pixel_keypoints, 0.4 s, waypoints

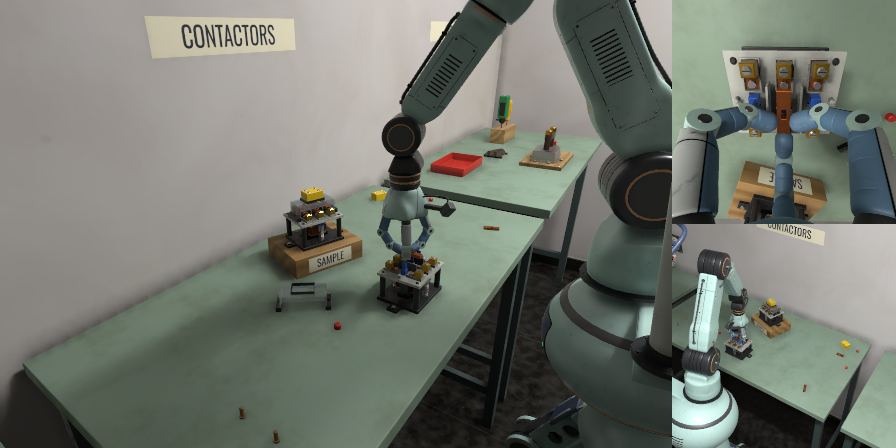R 145 63 880, 7 92 39, -91 22 -34, 12, tips 0 -15 132, 13 7 132, -11 6 133. Base. Camera 512, -3 -91 -41

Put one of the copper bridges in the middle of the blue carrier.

R567469502572548501564550506t500502498i497495497m501499499 B500500500
